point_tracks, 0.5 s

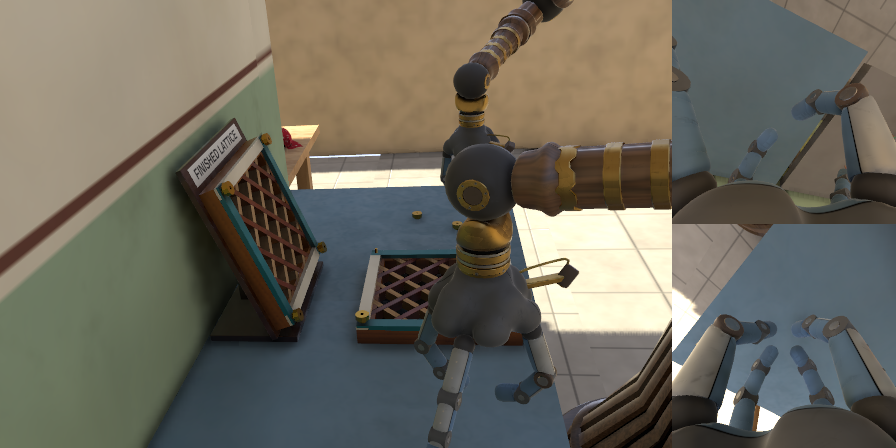R 335 -72 1585, 9 90 42, -99 4 13, 34, tips 0 -27 179, 27 0 179, 0 26 179, -26 0 178. L 183 210 804, 9 90 42, 85 15 -51, 33, tips 0 26 163, 146 0 157, 0 -26 162, -146 0 158. Base. Camera 713, -9 -90 -42
0: (470.6, 147.3, 1.535)
1: (481.5, 193.2, 1.581)
2: (459.5, 194.1, 1.588)
3: (0.000, -0.027, 0.179)
4: (0.027, 0.000, 0.179)
5: (0.000, 0.026, 0.179)
6: (-0.026, 0.000, 0.178)
10: (481.6, 309.3, 0.754)
11: (501.6, 396.3, 0.791)
12: (460.9, 384.2, 0.818)
13: (0.000, 0.026, 0.163)
14: (0.146, 0.000, 0.157)
15: (0.000, -0.026, 0.162)
16: (-0.146, 0.000, 0.158)
base: (0.000, 0.000, 0.000)

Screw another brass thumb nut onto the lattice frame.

0: (484.6, 135.0, 1.608)
1: (493.7, 177.9, 1.664)
2: (474.7, 181.4, 1.653)
4: (0.026, 0.000, 0.179)
5: (0.000, 0.026, 0.178)
6: (-0.025, 0.000, 0.178)
10: (481.5, 309.4, 0.754)
11: (501.6, 396.4, 0.791)
12: (460.9, 384.2, 0.818)
15: (0.000, -0.025, 0.162)
